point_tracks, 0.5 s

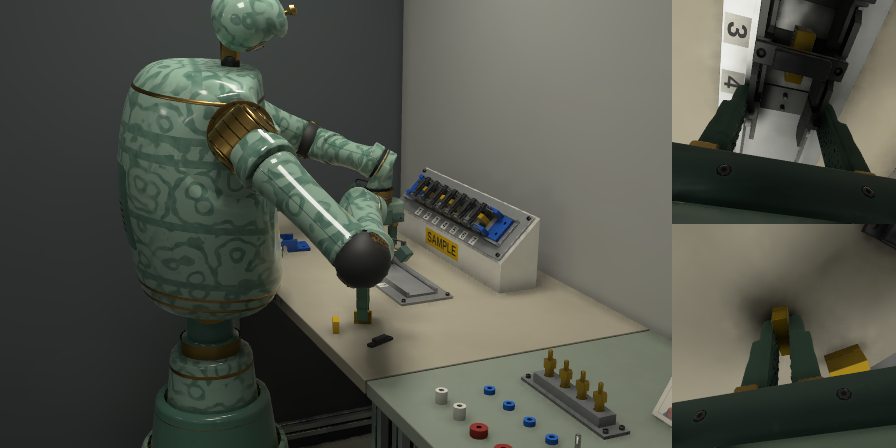R 53 174 1937, 1 96 28, -17 28 -95, 11. L 95 65 2260, 1 96 29, 92 -12 36, 57. Base. Camera 727, 0 -96 -28
0: (361.8, 253.9, 1.904)
1: (363.2, 309.6, 1.952)
2: (361.0, 315.3, 1.923)
10: (376.9, 200.8, 2.226)
11: (392.1, 249.6, 2.274)
12: (361.1, 253.8, 2.246)
base: (0.000, 0.000, 0.000)

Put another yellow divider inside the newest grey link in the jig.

0: (362.0, 249.2, 1.901)
1: (363.0, 306.0, 1.944)
2: (361.6, 309.7, 1.925)
10: (377.3, 196.7, 2.223)
11: (394.4, 245.4, 2.274)
12: (358.6, 250.0, 2.241)
